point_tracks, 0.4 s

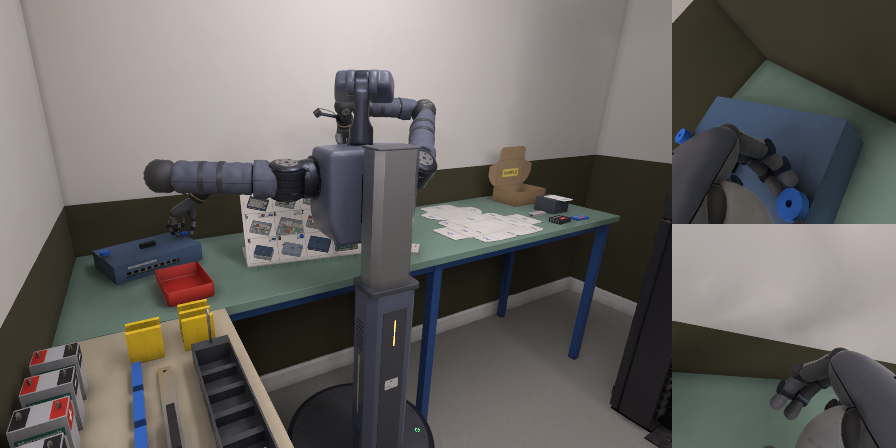R 21 -277 1570, -1 95 31, 8 -31 95, 30, tips 15 24 124, 24 69 125, 6 69 125, -10 40 66, -21 39 60. L -553 30 1408, -1 95 31, 98 -5 18, 29, tips 15 -25 124, 23 -68 125, 7 -69 125, -9 -40 66, -22 -39 59. Base. Camera 547, 1 -95 -31
0: (340.5, 124.3, 1.533)
1: (339.8, 155.6, 1.546)
2: (340.5, 153.9, 1.593)
3: (0.015, 0.024, 0.124)
4: (0.024, 0.069, 0.125)
5: (0.006, 0.069, 0.125)
6: (-0.010, 0.040, 0.066)
7: (-0.021, 0.039, 0.060)
10: (179.7, 199.3, 1.371)
11: (190.4, 230.9, 1.412)
12: (176.4, 231.5, 1.404)
13: (0.015, -0.025, 0.124)
14: (0.023, -0.068, 0.125)
15: (0.007, -0.069, 0.125)
16: (-0.009, -0.040, 0.066)
17: (-0.022, -0.039, 0.059)
base: (0.000, 0.000, 0.000)

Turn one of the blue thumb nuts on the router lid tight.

0: (340.5, 124.3, 1.533)
1: (339.8, 155.6, 1.547)
2: (340.5, 153.9, 1.594)
3: (0.014, 0.025, 0.124)
6: (-0.010, 0.040, 0.065)
10: (179.8, 199.4, 1.372)
11: (188.9, 231.3, 1.409)
12: (178.1, 231.2, 1.409)
13: (0.015, -0.031, 0.124)
14: (0.023, -0.063, 0.125)
15: (0.007, -0.063, 0.125)
16: (-0.010, -0.041, 0.065)
17: (-0.021, -0.039, 0.059)
